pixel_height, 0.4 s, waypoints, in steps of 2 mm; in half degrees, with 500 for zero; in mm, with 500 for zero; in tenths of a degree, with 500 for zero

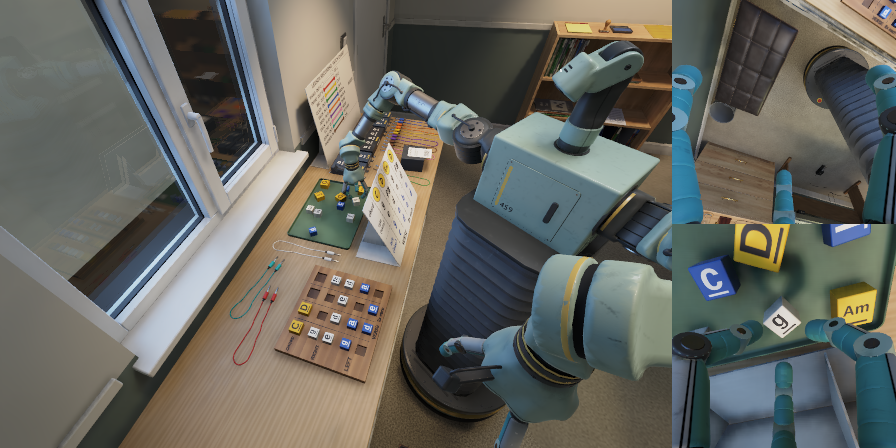R 38 953 1074, 11 99 -1, 90 -9 43, 44, tips 0 -30 147, 26 15 147, -26 15 147. L 182 468 117, 0 100 0, -59 0 81, 142, tips 0 82 147, 71 -41 147, -71 -41 147. Base. Camera 1820, -4 73 68, 100 6 0

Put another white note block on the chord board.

R355199415500501500499t500500500i500499500m500500500 L496399676500500500500 B500500500
